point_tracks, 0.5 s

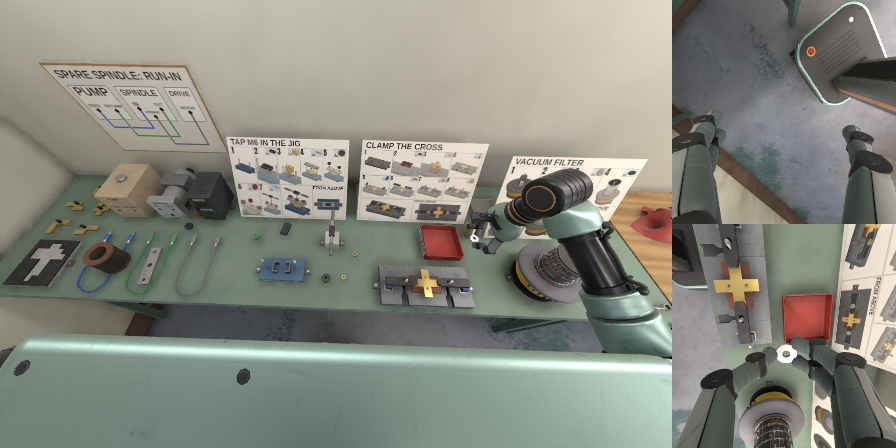R 381 40 610, -3 41 91, 3 -91 41, 15, tips 0 -16 145, 12 16 146, -12 16 146. L -328 420 654, 0 54 84, 75 56 -36, 126, tips 0 75 145, 12 -74 147, -12 -74 147. Base. Camera 1609, 0 -54 -84
0: (507.0, 218.8, 0.500)
1: (476.3, 243.6, 0.603)
2: (473.5, 231.6, 0.617)
3: (0.000, -0.016, 0.145)
4: (0.012, 0.016, 0.146)
5: (-0.012, 0.016, 0.146)
10: (202.0, 366.8, 0.553)
11: (237.3, 387.4, 0.627)
12: (209.0, 347.7, 0.680)
13: (0.000, 0.075, 0.145)
14: (0.012, -0.074, 0.147)
15: (-0.012, -0.074, 0.147)
base: (0.000, 0.000, 0.000)

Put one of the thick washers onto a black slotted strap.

0: (502.6, 228.1, 0.513)
1: (473.2, 249.3, 0.617)
2: (471.5, 242.3, 0.626)
3: (0.000, -0.009, 0.143)
4: (0.012, 0.011, 0.145)
5: (-0.012, 0.011, 0.145)
10: (202.5, 366.8, 0.552)
11: (237.8, 387.4, 0.627)
12: (209.4, 347.6, 0.680)
